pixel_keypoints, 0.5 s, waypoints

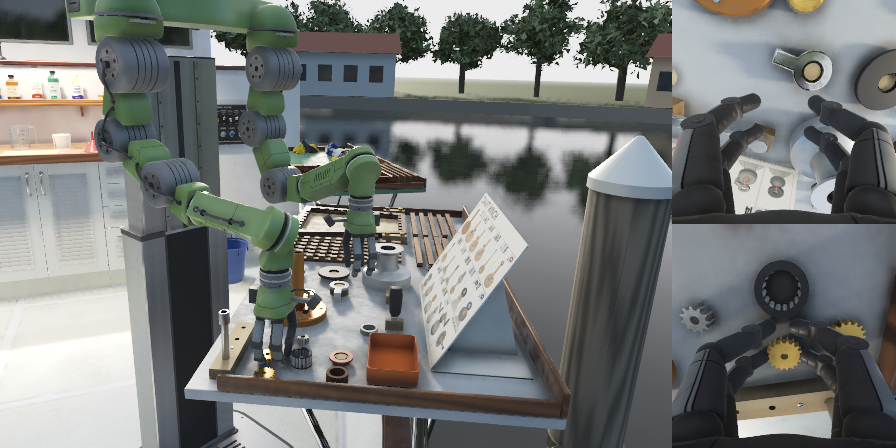R -118 254 1030, -2 96 28, -26 26 -93, 11, tips 18 -15 145, 18 13 144, -18 24 146, -18 -25 146. L 56 105 1304, -2 96 28, -25 -27 93, 46, tips 18 31 146, 18 -31 147, -18 -30 147, -18 30 147. Base. Camera 549, 2 -96 -28

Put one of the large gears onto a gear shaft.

R439578504443659497438666509t500508497i500489496m500480494r500520494 L523493500518554502526570497t500500500i500500500m500500500r500500500 B500500500
